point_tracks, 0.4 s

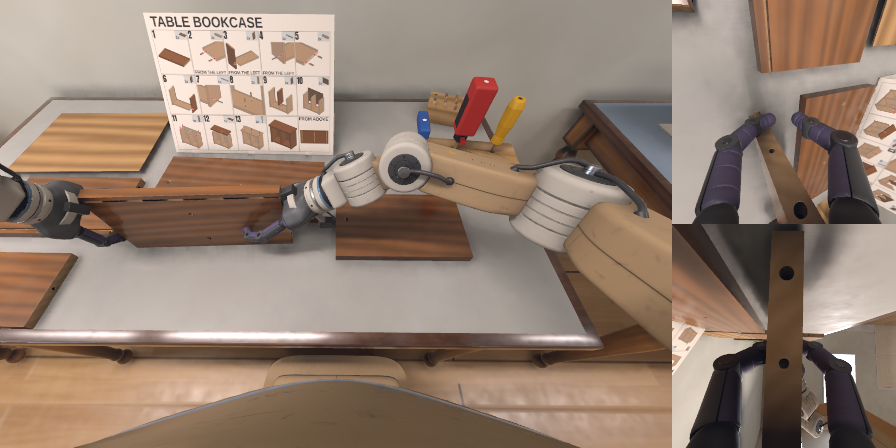R -163 -2 506, -85 29 43, -1 82 -57, 10, tips 0 -12 144, 0 15 145. L -421 -5 530, 10 16 98, -1 -99 16, 18, tips 0 17 146, 0 -17 147. Base. Head 1 55. Camera 481, 0 -57 -82
0: (299.8, 202.1, 0.455)
1: (251.3, 215.8, 0.515)
2: (248.3, 228.8, 0.498)
3: (0.000, -0.012, 0.144)
4: (0.000, 0.015, 0.145)
10: (56.7, 208.0, 0.412)
11: (125.7, 211.5, 0.533)
12: (123.5, 230.1, 0.527)
13: (0.000, 0.017, 0.146)
14: (0.000, -0.017, 0.147)
base: (0.000, 0.000, 0.000)
head: (0.010, 0.966)

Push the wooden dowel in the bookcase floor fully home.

0: (298.2, 202.5, 0.453)
1: (249.6, 218.2, 0.511)
2: (247.4, 226.8, 0.500)
3: (0.000, 0.024, 0.119)
4: (0.000, -0.036, 0.103)
10: (52.3, 212.2, 0.414)
11: (122.5, 211.5, 0.536)
12: (119.4, 237.0, 0.527)
14: (0.000, -0.031, 0.149)
